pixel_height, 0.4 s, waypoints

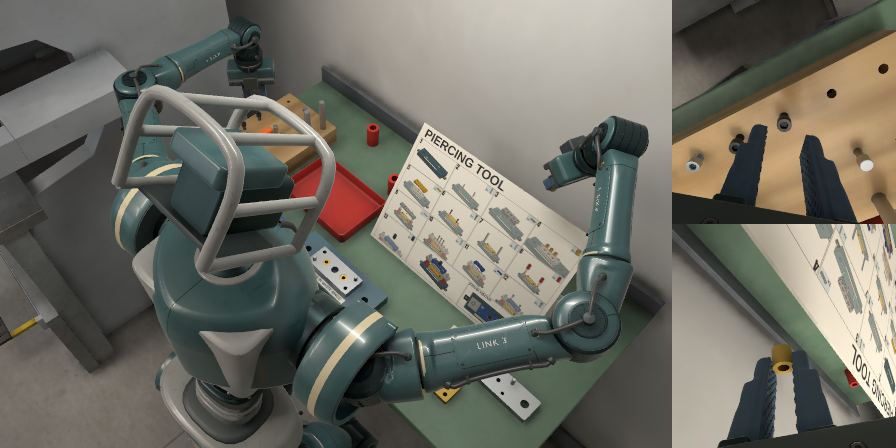R 387 859 737, -15 91 39, -93 0 -36, 14. L -228 1048 1182, 0 100 1, 100 0 4, 27. Base. Camera 1160, -2 80 60, 100 2 0

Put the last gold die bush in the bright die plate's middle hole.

R476184292496486499486 L255101112 B500500500
